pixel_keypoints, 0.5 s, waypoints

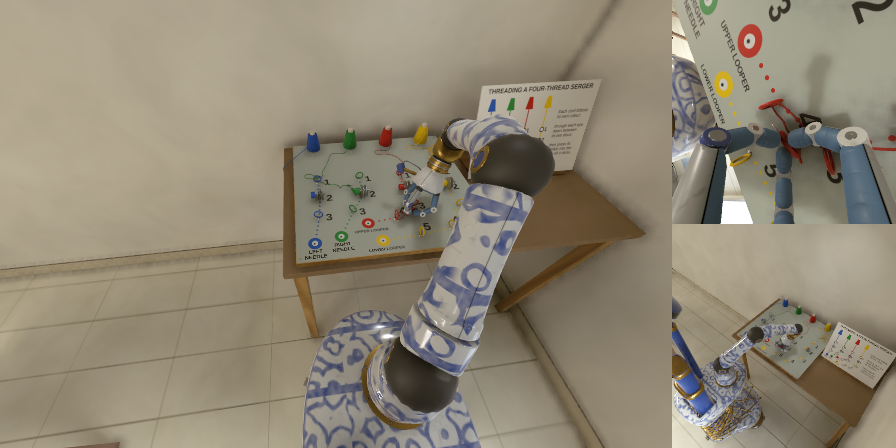R 229 -35 753, -34 79 51, 66 -19 73, 11, tips 0 -13 132, 12 7 132, -12 7 132. Base. Head -6 51. Camera 1366, 0 -62 -78

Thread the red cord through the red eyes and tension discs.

R598426467574480475577479466t500499499i498500499m502499499 B500500500 E501500
